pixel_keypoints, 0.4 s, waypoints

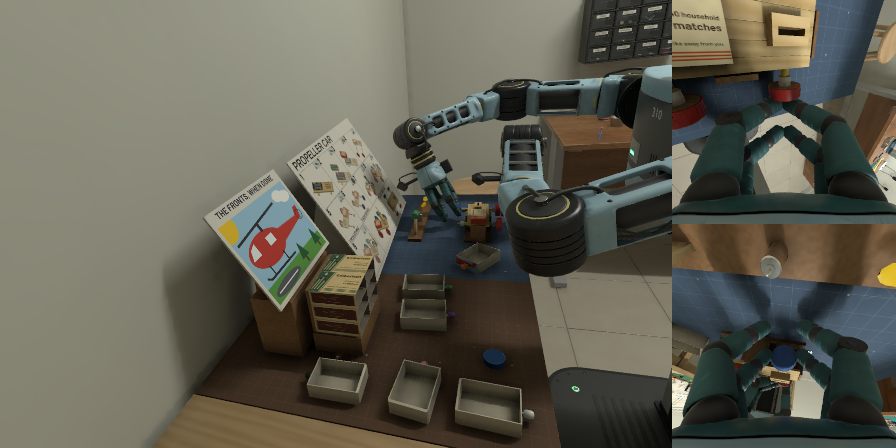R 290 -32 982, 48 87 9, 33 -27 90, 25, tips 19 -21 131, 19 21 131, -19 21 131, -19 -21 132. L 424 -37 928, 28 56 78, 21 -83 52, 0, tips 19 5 130, 19 -8 131, -19 -7 131, -19 7 130. Base. Camera 450, -14 -90 -41

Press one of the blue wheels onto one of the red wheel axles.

R591418501612484493613476508t500492500i500507500m500505499r500496498 L678427501674471501674481501t500496499i500505499m500503498r500497498 B500499500
